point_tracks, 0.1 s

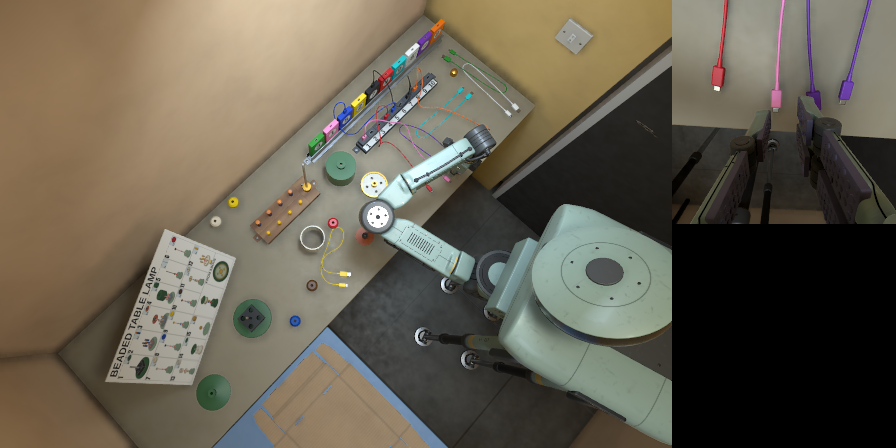R 400 -181 1446, -2 22 98, 64 -74 18, 23. Base. Camera 1440, 1 -23 -97
0: (464.9, 156.2, 1.329)
1: (450.0, 174.0, 1.442)
2: (457.6, 164.8, 1.450)
base: (0.000, 0.000, 0.000)

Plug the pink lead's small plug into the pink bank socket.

0: (464.4, 157.2, 1.328)
1: (450.4, 175.7, 1.441)
2: (458.0, 166.4, 1.449)
